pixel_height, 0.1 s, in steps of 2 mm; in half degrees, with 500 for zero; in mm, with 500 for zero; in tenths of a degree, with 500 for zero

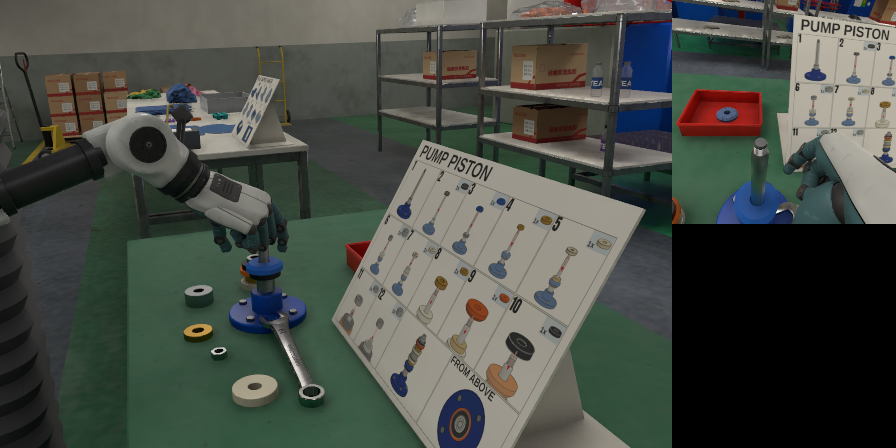R -129 280 850, 5 88 46, 99 0 -11, 45, tips 15 5 124, 15 88 126, 7 43 74, -10 41 65, -22 39 59. Base. Camera 1209, -1 29 96, 100 4 0

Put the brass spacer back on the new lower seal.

R228260455485498502494t500505500i500496500m500500500r500500501l501500500 B500500500
